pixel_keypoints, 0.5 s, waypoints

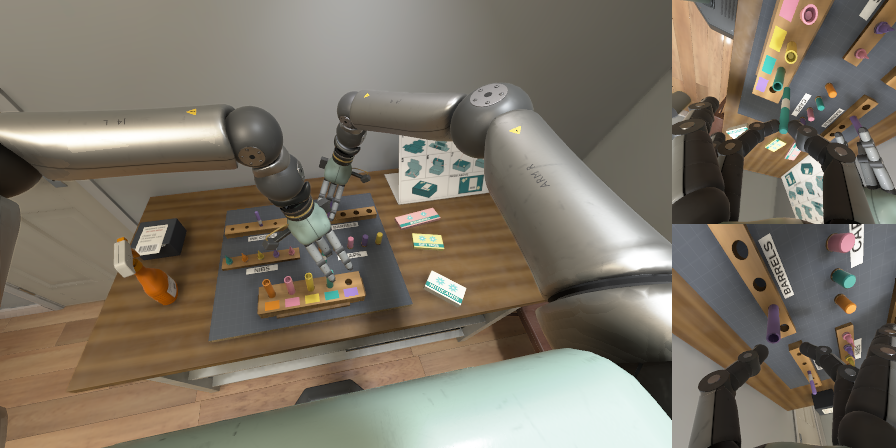R -21 -92 787, -26 61 75, -17 74 -66, 36, tips 0 -28 145, 23 101 131, 0 26 147, -23 102 129. L -31 51 567, 25 54 81, -50 -64 58, 6, tips 0 13 144, 23 -79 144, 0 -11 146, -23 -79 145. Base. Camera 713, 0 -63 -78

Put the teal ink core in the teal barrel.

R502415525494446526491466520t500500500i500502498m500501500r500500500 L475498490490534489495543496t500491497i500500500m500514494r500500500 B500500500
